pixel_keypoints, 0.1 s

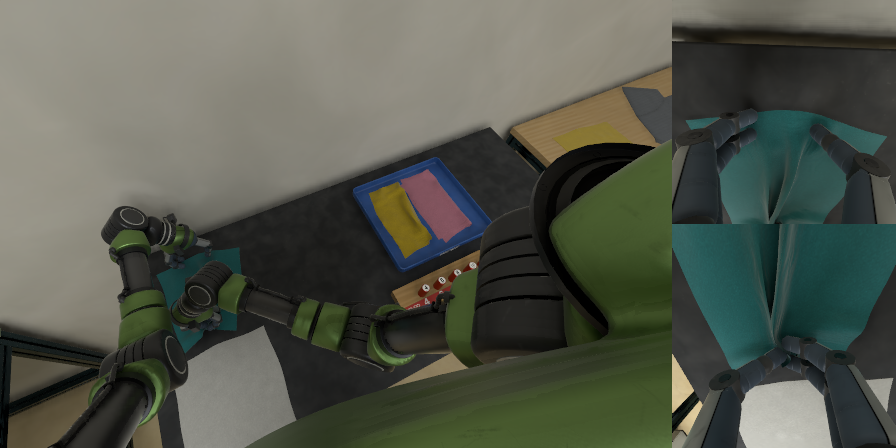R -340 262 815, -7 52 85, 92 -29 25, 0, tips 0 -6 143, 12 6 145, -12 7 145. L -418 99 915, -1 51 86, 93 -31 20, 58, tips 0 38 146, 12 -37 147, -12 -38 147. Base. Camera 861, 0 -50 -86

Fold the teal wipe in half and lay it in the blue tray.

R357623487364648485372644487t500524485i500480489m500480489 L340519495369542495346553496t500501500i500501500m500501500 B500500500
